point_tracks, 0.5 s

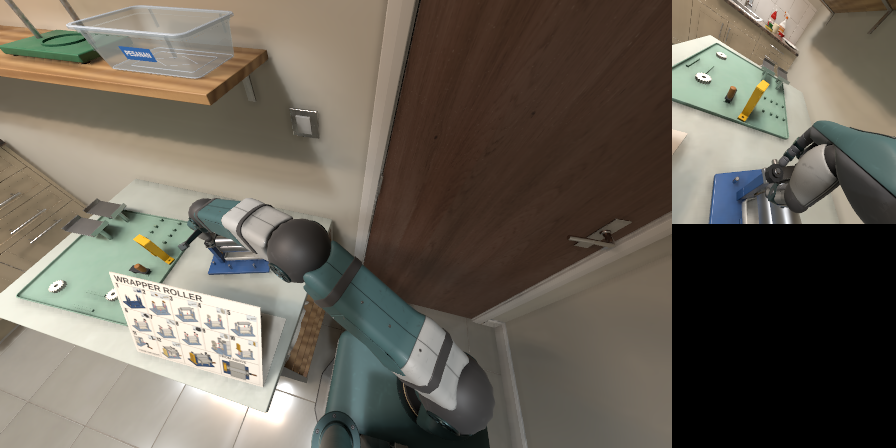R -435 57 762, -4 64 76, -77 -51 38, 16, tips 14 25 124, 15 69 125, 7 43 65. Base. Camera 803, 0 -60 -80
0: (191.3, 216.3, 0.670)
1: (210.1, 242.6, 0.755)
2: (204.3, 236.9, 0.769)
3: (0.014, 0.025, 0.124)
4: (0.015, 0.069, 0.125)
5: (0.007, 0.043, 0.065)
base: (0.000, 0.000, 0.000)

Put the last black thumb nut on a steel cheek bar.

0: (182.1, 233.1, 0.645)
1: (212.1, 240.7, 0.760)
2: (201.1, 239.8, 0.762)
3: (0.015, 0.023, 0.125)
4: (0.015, 0.071, 0.126)
5: (0.007, 0.043, 0.073)
